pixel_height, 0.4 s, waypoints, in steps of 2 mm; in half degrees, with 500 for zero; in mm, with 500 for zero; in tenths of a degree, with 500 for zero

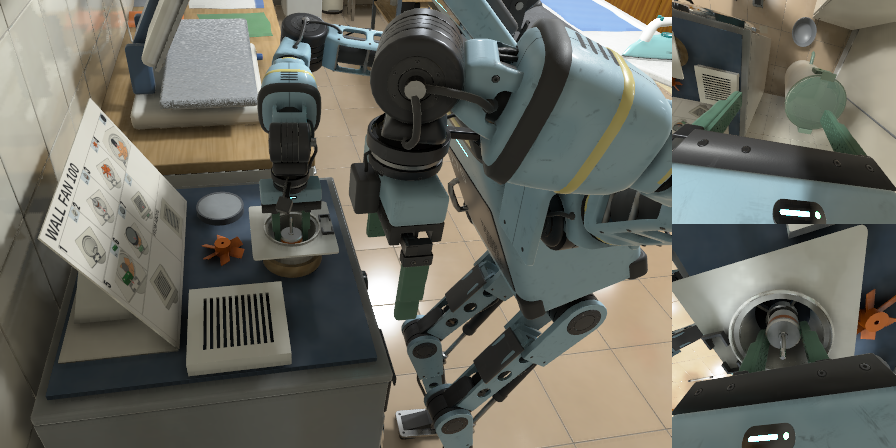R -58 710 851, 0 100 0, -99 0 -17, 43. L 71 380 414, 0 100 0, 17 0 -99, 110. Base. Camera 1630, 3 62 78, 100 -4 0

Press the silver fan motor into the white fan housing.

R290234459500500500490 L389262625 B500500500
